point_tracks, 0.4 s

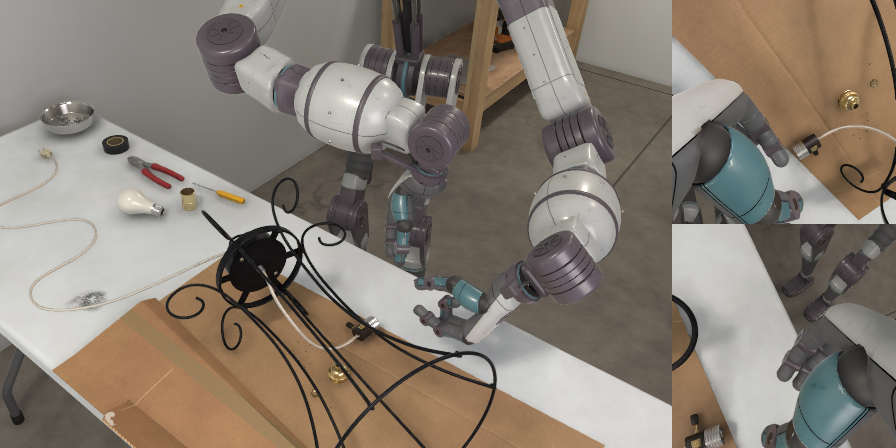R 113 52 1244, -14 98 16, -3 -17 99, 50, tips 21 23 153, 30 93 154, 6 94 155. L 150 126 1138, -79 -22 57, -5 -91 -42, 16, tips 21 -33 153, 23 -84 154, 9 -54 93. Camera 1667, 0 -79 -61
0: (406.3, 187.1, 1.224)
1: (398.6, 255.1, 1.209)
2: (394.1, 247.2, 1.278)
3: (0.021, 0.023, 0.153)
4: (0.030, 0.093, 0.154)
5: (0.006, 0.094, 0.155)
10: (488.6, 319.2, 1.069)
11: (423.4, 288.4, 1.130)
12: (423.3, 306.7, 1.145)
13: (0.021, -0.033, 0.153)
14: (0.023, -0.084, 0.154)
15: (0.009, -0.054, 0.093)

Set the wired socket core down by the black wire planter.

done
